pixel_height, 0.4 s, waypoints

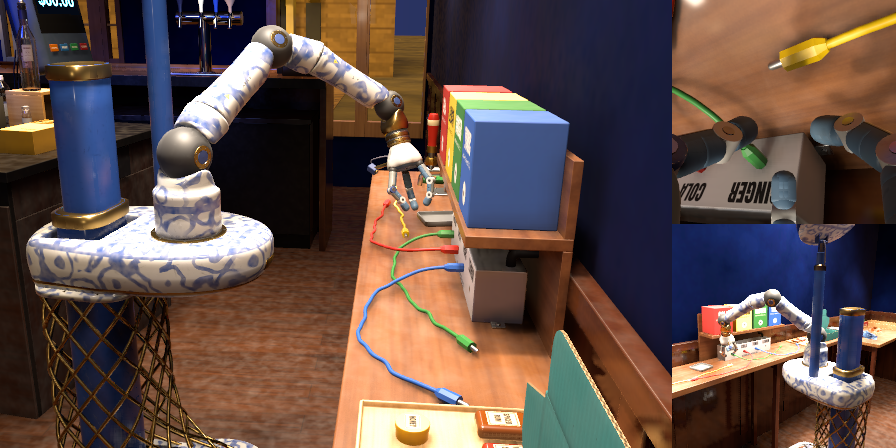R 199 414 1535, 26 90 -36, 86 -5 51, 41, tips 0 -28 146, 25 14 147, -25 14 147. Base. Camera 503, 0 29 96, 100 -1 0

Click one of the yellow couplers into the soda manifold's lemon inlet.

R411203077501551497501t500499500i500500500m500500500 B500500500
